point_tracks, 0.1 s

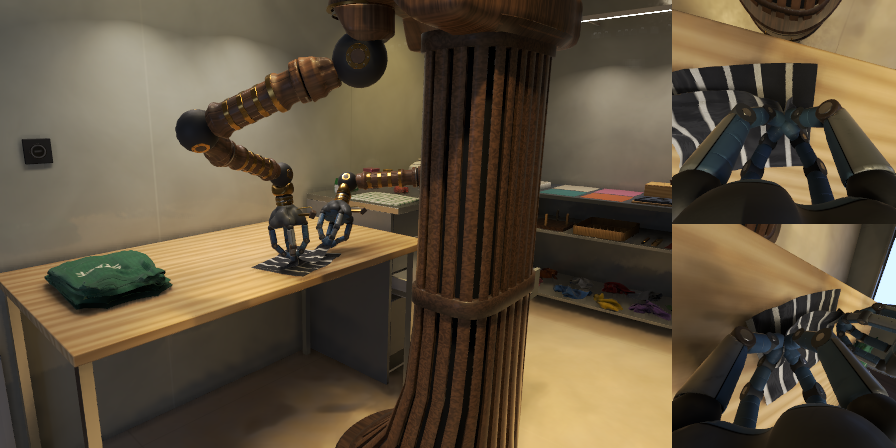R -27 72 1793, -26 86 -44, -91 -37 -18, 1, tips 0 -11 175, 10 1 174, -1 10 174, -10 -3 174. L -151 112 1627, 12 98 15, 23 12 -97, 5, tips 0 14 174, 9 -1 172, -1 -11 172, -4 2 168. Base. Camera 1319, 0 -98 -22
0: (336.2, 215.1, 1.846)
1: (330.4, 243.1, 1.795)
2: (325.4, 241.1, 1.791)
3: (0.000, -0.011, 0.175)
4: (0.010, 0.001, 0.174)
5: (-0.001, 0.010, 0.174)
6: (-0.010, -0.003, 0.174)
10: (286.3, 221.4, 1.609)
11: (291.6, 256.5, 1.615)
12: (290.6, 255.1, 1.639)
13: (0.000, 0.014, 0.174)
14: (0.009, -0.001, 0.172)
15: (-0.001, -0.011, 0.172)
16: (-0.004, 0.002, 0.168)
base: (0.000, 0.000, 0.000)

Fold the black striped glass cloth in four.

0: (336.6, 215.3, 1.846)
1: (330.6, 243.2, 1.795)
2: (325.7, 241.3, 1.791)
3: (0.000, 0.011, 0.158)
4: (-0.021, 0.000, 0.148)
5: (0.000, -0.024, 0.146)
6: (0.022, 0.000, 0.147)
10: (286.9, 221.7, 1.608)
11: (291.9, 256.7, 1.617)
12: (291.1, 255.6, 1.636)
13: (0.000, -0.007, 0.159)
14: (-0.019, 0.000, 0.149)
15: (0.000, 0.018, 0.150)
16: (0.017, 0.000, 0.151)
